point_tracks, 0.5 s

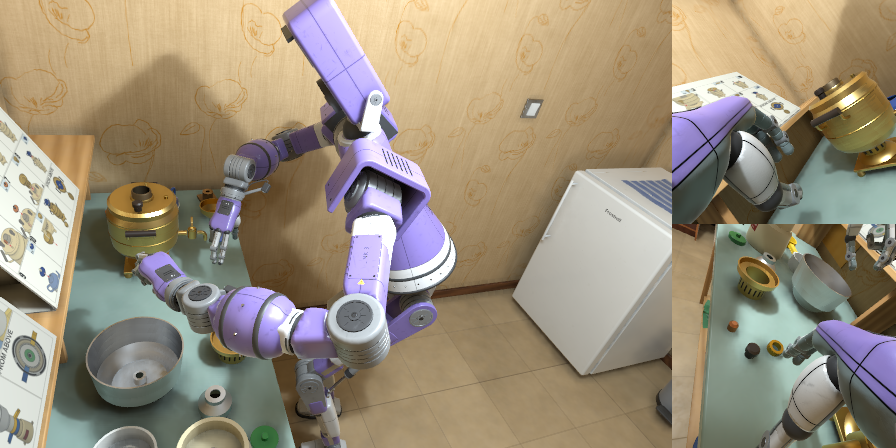R -304 65 1282, -16 82 56, -22 52 -83, 96, tips 15 -12 123, 24 106 124, 6 106 126, -10 41 66. L -393 118 985, -60 32 73, 47 88 0, 34, tips 15 -23 124, 24 -71 125, 6 -71 125, -10 -40 66. Base. Camera 909, 16 -81 -56
0: (227.1, 210.7, 1.216)
1: (234.1, 235.3, 1.330)
2: (216.6, 258.7, 1.235)
3: (0.015, -0.012, 0.123)
4: (0.024, 0.106, 0.124)
5: (0.006, 0.106, 0.126)
6: (-0.010, 0.041, 0.066)
10: (169.8, 263.6, 0.897)
11: (156.4, 289.4, 0.985)
12: (144.6, 267.1, 0.985)
13: (0.015, -0.023, 0.124)
14: (0.024, -0.071, 0.125)
15: (0.006, -0.071, 0.125)
16: (-0.010, -0.040, 0.066)
base: (0.000, 0.000, 0.000)

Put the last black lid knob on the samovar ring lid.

0: (227.2, 210.7, 1.216)
1: (234.1, 235.3, 1.330)
2: (216.6, 258.7, 1.234)
3: (0.015, -0.013, 0.124)
5: (0.006, 0.107, 0.126)
10: (169.8, 263.7, 0.897)
11: (156.4, 289.4, 0.984)
12: (144.7, 267.2, 0.985)
15: (0.007, -0.072, 0.125)
base: (-0.001, -0.001, 0.203)
